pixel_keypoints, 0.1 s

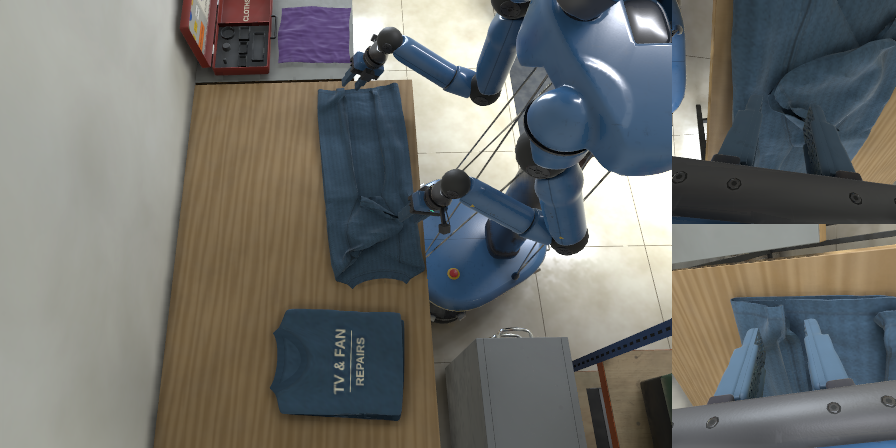R 50 -457 1754, -48 35 81, 88 15 45, 38. L 211 -20 1556, -41 36 84, -91 -9 -41, 39. Base. Camera 1499, -3 -39 -92

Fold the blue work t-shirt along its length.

R534255498 L595462498 B500500500
